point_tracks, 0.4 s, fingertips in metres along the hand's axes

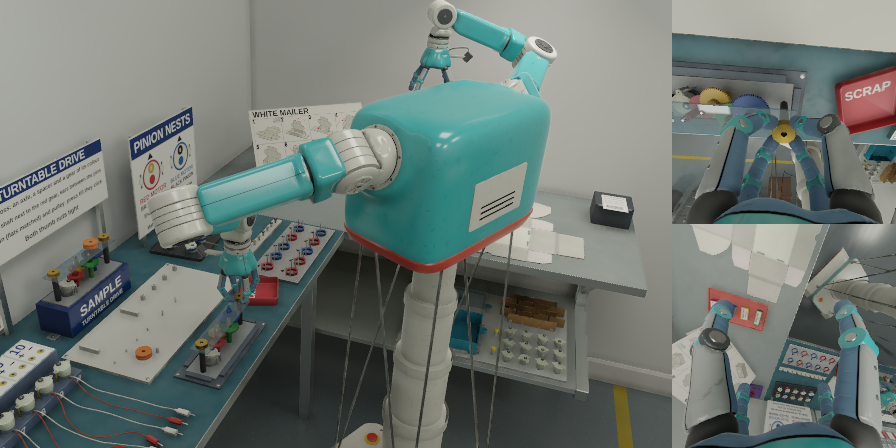R 270 -371 1788, -6 89 46, -71 28 -64, 126, tips 0 -73 123, 72 0 123, 0 72 123, -72 0 123. L -226 167 1474, -4 88 47, -52 -42 75, 20, tips 0 17 122, 17 0 122, 0 -16 122, -16 0 122. Base. Camera 925, 5 -89 -46
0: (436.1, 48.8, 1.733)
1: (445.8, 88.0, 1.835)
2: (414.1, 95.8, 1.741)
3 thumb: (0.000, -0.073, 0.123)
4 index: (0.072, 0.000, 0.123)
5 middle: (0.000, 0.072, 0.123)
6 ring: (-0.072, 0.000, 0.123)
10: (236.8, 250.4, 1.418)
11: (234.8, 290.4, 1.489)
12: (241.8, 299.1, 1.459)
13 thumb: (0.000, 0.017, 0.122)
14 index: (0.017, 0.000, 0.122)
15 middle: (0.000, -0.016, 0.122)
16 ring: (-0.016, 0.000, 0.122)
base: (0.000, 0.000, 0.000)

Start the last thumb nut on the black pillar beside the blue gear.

0: (436.1, 48.8, 1.732)
1: (445.8, 88.0, 1.834)
2: (414.1, 95.8, 1.740)
10: (236.6, 250.3, 1.418)
11: (235.6, 289.4, 1.493)
12: (240.4, 300.4, 1.454)
13 thumb: (0.000, 0.021, 0.122)
14 index: (0.021, 0.000, 0.121)
15 middle: (0.000, -0.020, 0.122)
16 ring: (-0.020, 0.000, 0.122)
